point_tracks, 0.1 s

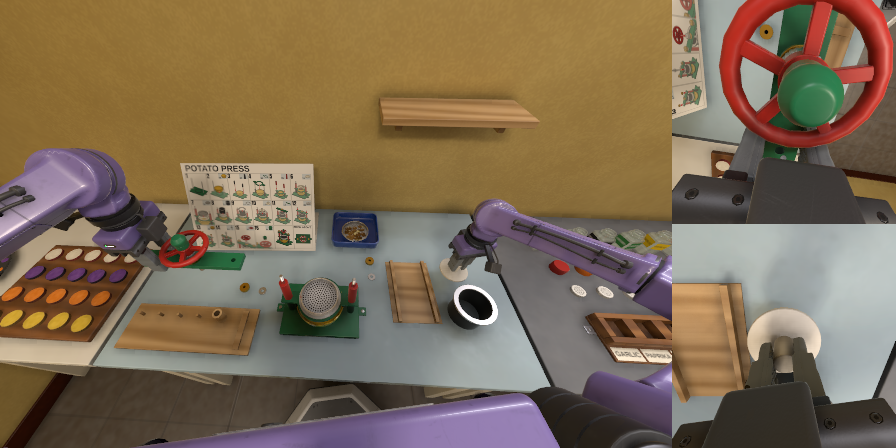R 362 122 668, 0 66 75, 99 -12 11, 20. L -366 70 477, 0 66 75, -4 75 -66, 35. Base. Head -6 49. Camera 670, 0 -66 -75
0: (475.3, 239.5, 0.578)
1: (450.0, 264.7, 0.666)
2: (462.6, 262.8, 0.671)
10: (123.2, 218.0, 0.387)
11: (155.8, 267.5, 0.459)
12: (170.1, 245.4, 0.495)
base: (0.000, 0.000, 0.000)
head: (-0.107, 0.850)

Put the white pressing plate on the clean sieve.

0: (465.9, 231.6, 0.534)
1: (442.1, 259.5, 0.622)
2: (452.0, 258.1, 0.626)
10: (121.8, 217.6, 0.385)
11: (160.0, 259.9, 0.469)
12: (165.3, 251.8, 0.482)
head: (-0.105, 0.850)
